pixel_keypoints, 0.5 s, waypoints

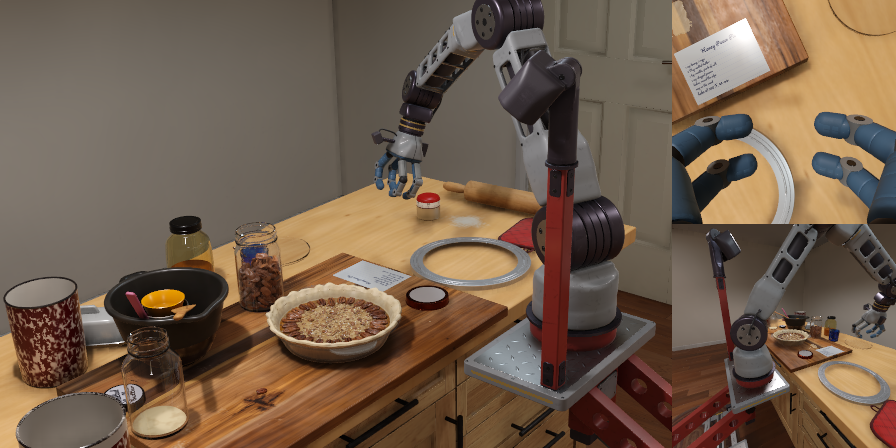R 130 -68 2138, -26 94 20, -39 -30 87, 46, tips 19 -31 131, 18 31 131, -18 31 130, -18 -31 130. Base. Camera 890, -5 -93 -37

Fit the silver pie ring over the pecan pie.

R614425530618502540611489538t500500500i500500500m500500500r500501500
